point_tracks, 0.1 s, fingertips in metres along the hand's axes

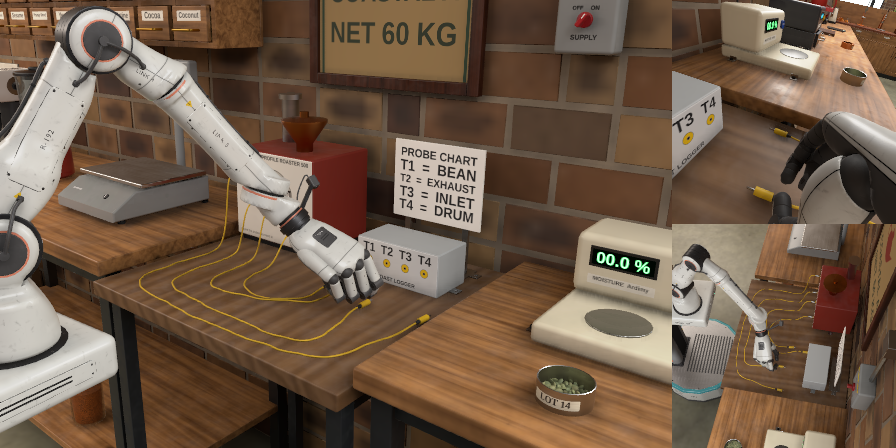R 42 147 1353, 25 79 56, 77 18 -61, 3, tips 24 49 154, 26 85 157, 9 61 105, -14 57 94, -30 55 85. Camera 580, 0 -95 -30
0: (340.7, 249.6, 1.286)
1: (350.9, 292.5, 1.360)
2: (359.6, 295.3, 1.346)
3 thumb: (0.024, 0.049, 0.154)
4 index: (0.026, 0.085, 0.157)
5 middle: (0.009, 0.061, 0.105)
6 ring: (-0.014, 0.057, 0.094)
7 little: (-0.030, 0.055, 0.085)

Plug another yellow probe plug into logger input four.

0: (346.2, 250.0, 1.298)
1: (352.9, 296.1, 1.365)
2: (361.5, 298.8, 1.351)
5 middle: (0.009, 0.062, 0.105)
7 little: (-0.030, 0.056, 0.084)
